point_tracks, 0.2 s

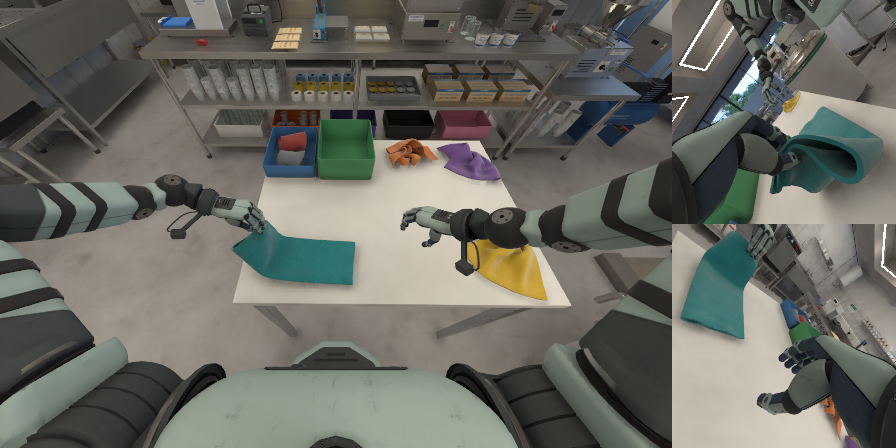R 195 26 555, -12 44 89, -70 -67 24, 51, tips 13 7 104, 18 70 105, 3 71 105, -11 71 102. L -201 14 579, 43 54 72, -90 18 40, 2, tips 13 -29 105, 19 -43 106, 4 -44 106, -10 -39 103. Base. Head 0 56. Camera 1411, 0 -56 -83
0: (439.9, 209.8, 0.448)
1: (425.2, 243.6, 0.546)
2: (402.8, 224.0, 0.563)
3: (0.013, 0.007, 0.104)
4: (0.018, 0.070, 0.105)
5: (0.003, 0.071, 0.105)
6: (-0.011, 0.071, 0.102)
10: (220.0, 199.9, 0.492)
11: (254.1, 229.1, 0.583)
12: (260.5, 227.7, 0.574)
13: (0.013, -0.029, 0.105)
14: (0.019, -0.043, 0.106)
15: (0.004, -0.044, 0.106)
16: (-0.010, -0.039, 0.103)
base: (0.000, 0.000, 0.000)
head: (0.000, 0.978)

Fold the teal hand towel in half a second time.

0: (439.8, 209.8, 0.448)
1: (425.1, 243.5, 0.546)
2: (402.8, 224.0, 0.563)
3: (0.013, 0.008, 0.104)
4: (0.018, 0.071, 0.105)
6: (-0.011, 0.072, 0.102)
10: (236.8, 197.0, 0.478)
11: (264.6, 227.9, 0.573)
12: (271.3, 227.1, 0.567)
13: (0.015, -0.053, 0.096)
14: (0.016, -0.028, 0.099)
15: (0.004, -0.036, 0.102)
16: (-0.010, -0.039, 0.102)
